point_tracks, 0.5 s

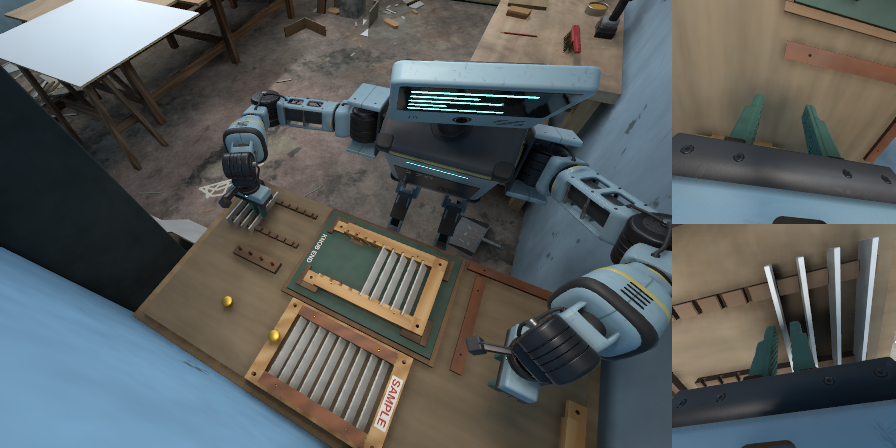R -244 -40 967, 5 55 83, -89 -36 30, 16. L 319 289 589, 6 56 83, 47 -75 47, 45. Base. Camera 1675, -6 -55 -83
0: (248.4, 186.2, 0.868)
1: (263.9, 212.4, 0.962)
2: (254.9, 208.6, 0.973)
10: (526.0, 359.1, 0.489)
11: (500.8, 354.3, 0.604)
12: (493.8, 386.9, 0.573)
base: (0.000, 0.000, 0.000)

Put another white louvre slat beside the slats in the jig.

0: (249.2, 187.8, 0.874)
1: (262.5, 212.9, 0.971)
2: (257.5, 210.8, 0.977)
10: (526.1, 359.1, 0.489)
11: (500.9, 354.2, 0.604)
12: (493.8, 386.8, 0.573)
